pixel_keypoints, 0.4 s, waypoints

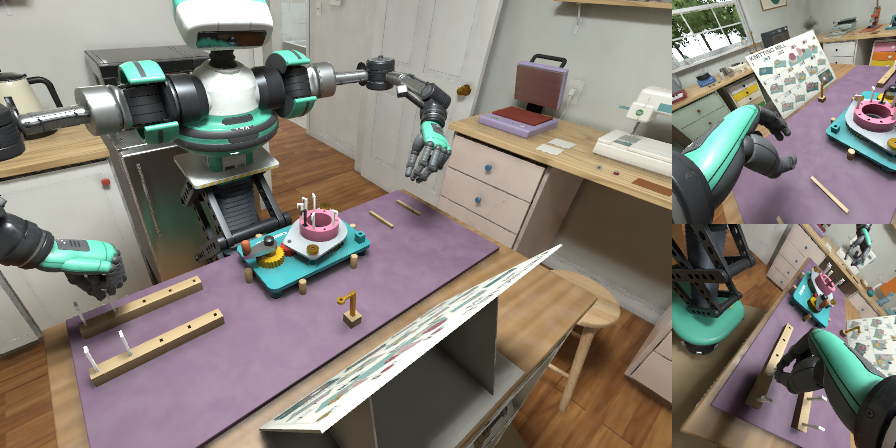R -406 119 617, -5 82 57, 77 -33 55, 0, tips 15 39 124, 17 53 126, 6 44 69, -10 40 61, -21 40 55. L 189 -122 855, -41 88 25, -22 -36 90, 31, tips 15 -24 124, 23 -69 125, 6 -70 125, -10 -40 66, -22 -39 60. Base. Camera 558, 4 -82 -57

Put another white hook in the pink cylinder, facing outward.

R255480480273570484286564483t501508497i500492498m500500495r499501497l500501498 L599355500570420504581428496t500500500m500499500r500500500l500500500 B500500500
